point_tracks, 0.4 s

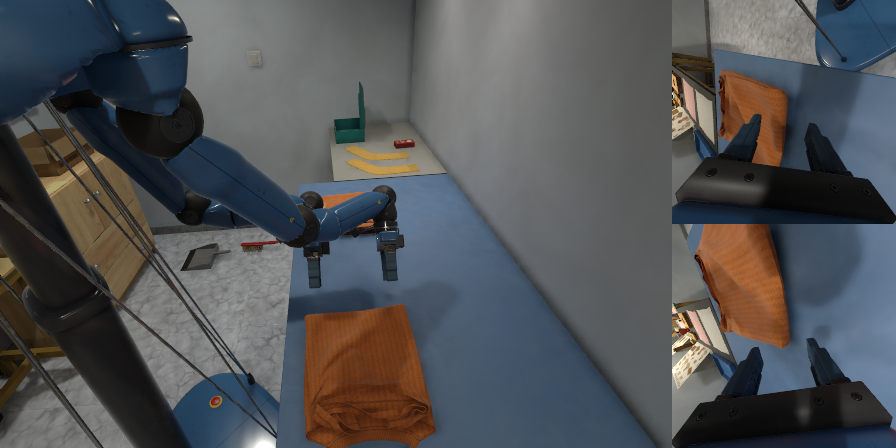R 151 146 979, 7 99 -13, 0 13 99, 62. L -57 164 972, 7 99 -14, 0 14 99, 62. Base. Camera 1528, -6 -84 -54
0: (385.2, 232.7, 0.995)
1: (391.3, 275.6, 0.938)
2: (386.8, 275.2, 1.019)
10: (311.8, 239.2, 0.988)
11: (315.2, 281.8, 1.012)
12: (313.5, 282.8, 0.931)
base: (0.000, 0.000, 0.000)

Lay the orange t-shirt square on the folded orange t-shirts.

0: (385.2, 234.8, 0.995)
1: (391.5, 277.8, 0.938)
2: (387.1, 277.3, 1.019)
10: (312.1, 241.7, 0.987)
11: (315.6, 284.4, 1.011)
12: (313.8, 285.5, 0.930)
